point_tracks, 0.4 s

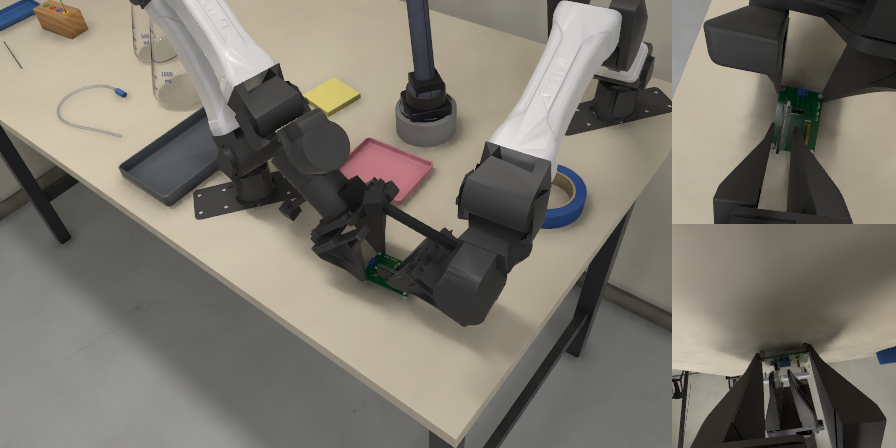R 45 51 855, 67 71 22, 53 -66 54, 49. L 81 67 812, -34 42 84, 53 -65 55, 20. Camera 678, -11 -67 -73
0: (308.4, 197.2, 0.828)
1: (354.6, 278.3, 0.836)
2: (379.8, 243.4, 0.873)
10: (441.8, 236.9, 0.712)
11: (404.4, 263.8, 0.823)
12: (389.5, 285.2, 0.801)

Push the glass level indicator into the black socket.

0: (308.5, 197.2, 0.828)
1: (355.1, 277.7, 0.837)
2: (379.5, 243.9, 0.873)
10: (438.4, 233.5, 0.711)
11: (402.1, 261.7, 0.823)
12: (387.1, 283.0, 0.801)
